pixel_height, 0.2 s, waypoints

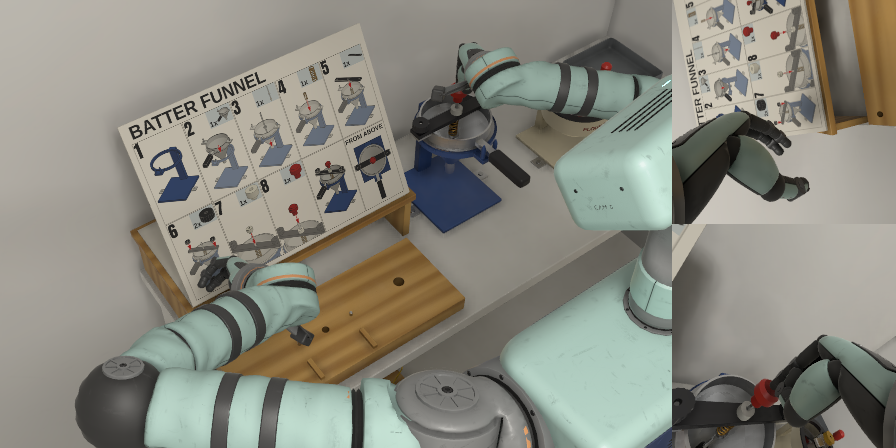R 193 959 1147, -9 94 34, 2 -34 94, 0, tips 17 37 68, 15 39 104, 6 36 62. L -191 1013 747, -71 71 -3, 4 0 -100, 40, tips 12 -13 104, 18 -66 106, 3 -65 105. Base. Camera 1230, -1 75 66, 100 1 0

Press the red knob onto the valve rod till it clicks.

R487072327486509524500t500500501i499500500m500500500 L208298218500500500501t500500500i500500500m499500500 B500500500
